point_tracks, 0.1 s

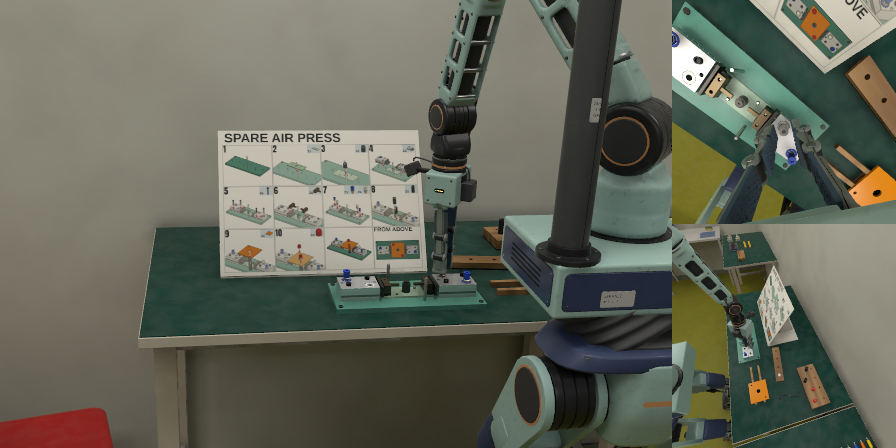R 204 69 1592, -2 94 34, 44 -30 85, 23. Base. Camera 649, 3 -94 -33
0: (445.8, 199.6, 1.551)
1: (438.2, 263.1, 1.573)
2: (445.6, 255.5, 1.610)
base: (0.000, 0.000, 0.000)

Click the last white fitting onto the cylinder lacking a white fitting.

0: (450.8, 188.3, 1.551)
1: (443.2, 252.0, 1.574)
2: (450.5, 244.7, 1.610)
